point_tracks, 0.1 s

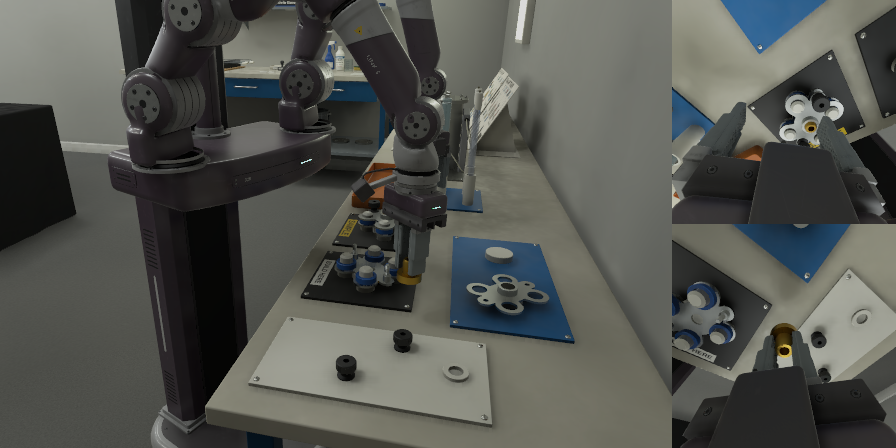R 118 62 775, -1 93 36, 52 31 -79, 22. L 199 -88 1113, -1 93 38, -85 19 -49, 94. Base. Camera 447, 1 -93 -37
0: (414.0, 189.7, 0.732)
1: (400.8, 257.0, 0.792)
2: (417.9, 266.9, 0.759)
10: (426.4, 131.9, 1.068)
11: (402.6, 188.1, 1.085)
12: (440.8, 180.6, 1.141)
base: (0.000, 0.000, 0.000)

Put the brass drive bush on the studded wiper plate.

0: (394.7, 178.6, 0.790)
1: (385.1, 242.7, 0.847)
2: (396.9, 249.6, 0.821)
10: (426.3, 131.9, 1.068)
11: (402.6, 188.1, 1.085)
12: (440.7, 180.5, 1.141)
